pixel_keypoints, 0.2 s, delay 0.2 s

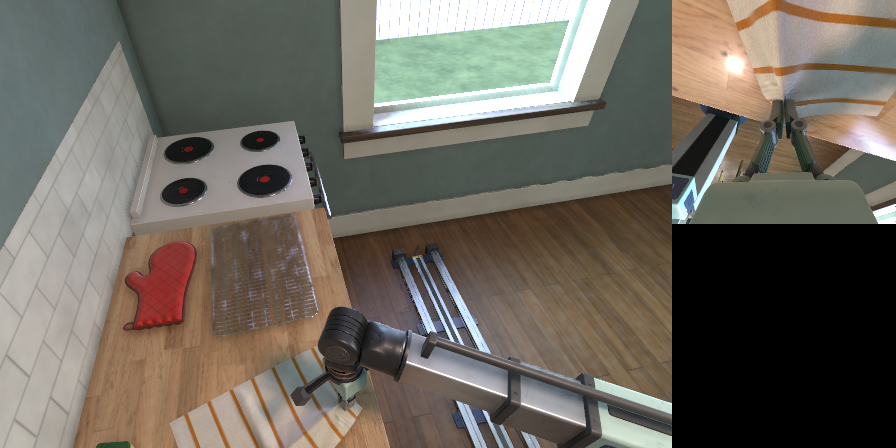R 19 353 843, 3 75 66, -57 -53 62, 2. Base. Camera 1788, -3 -74 -67

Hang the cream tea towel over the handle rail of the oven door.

R509664411513730414503713420 B500500500
